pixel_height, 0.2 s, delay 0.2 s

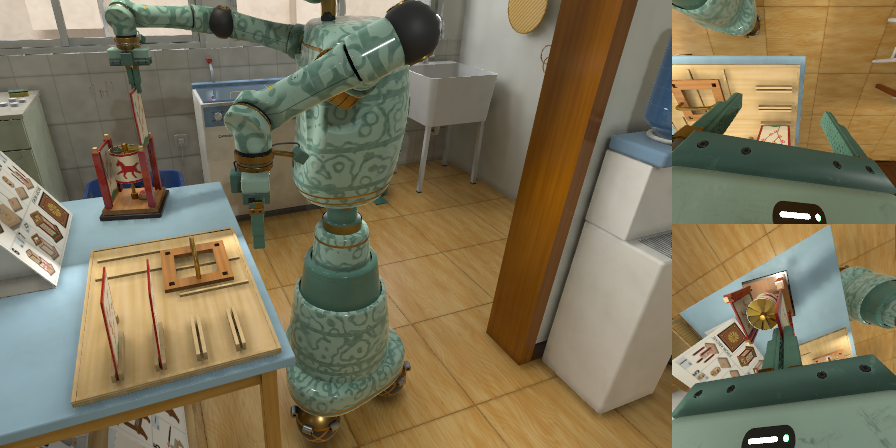R -608 326 1438, 0 100 2, 99 0 16, 3. L -140 427 768, -1 100 1, 15 1 -99, 110. Base. Camera 717, 1 48 88, 100 -2 0

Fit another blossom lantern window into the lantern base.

R137097365500500500497 L258224290500500500500 B500500500
